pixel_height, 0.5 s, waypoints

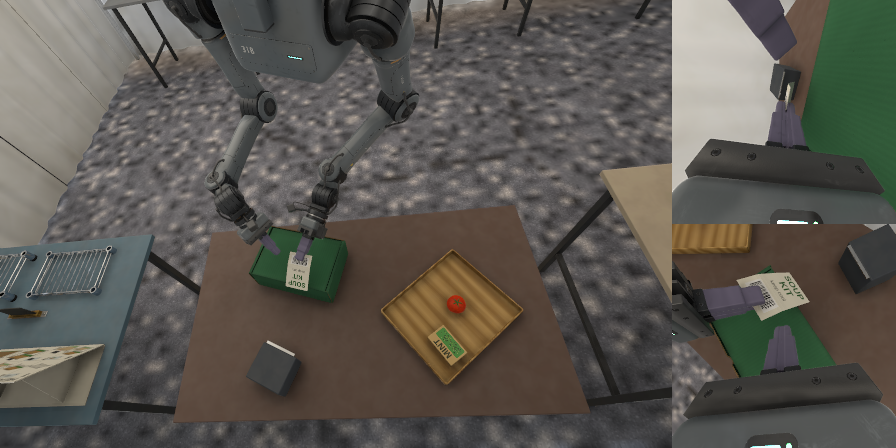R -326 900 477, 45 80 -41, -65 -2 -76, 0. L -247 918 459, -43 40 -81, 14 92 38, 0. Base. Camera 1107, -12 84 52, 99 14 0

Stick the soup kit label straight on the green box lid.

R274249207500500500501 L297240154489502506501 B500500500
